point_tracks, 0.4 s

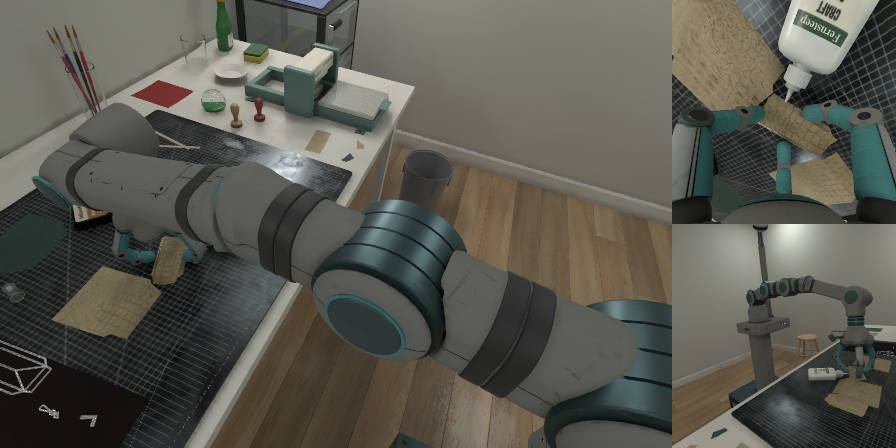R -323 45 756, -10 56 82, 7 83 -56, 60, tips 0 -40 172, 35 19 172, -35 20 172. Camera 1373, 8 -69 -72
0: (152.2, 210.1, 0.657)
1: (173.1, 229.1, 0.778)
2: (166.3, 264.4, 0.734)
3: (0.000, -0.040, 0.172)
4: (0.035, 0.019, 0.172)
5: (-0.035, 0.020, 0.172)

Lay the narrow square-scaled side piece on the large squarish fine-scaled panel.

0: (153.4, 212.8, 0.661)
1: (174.0, 232.0, 0.781)
2: (167.6, 265.2, 0.739)
3: (0.000, -0.038, 0.171)
4: (0.032, 0.018, 0.170)
5: (-0.032, 0.018, 0.170)
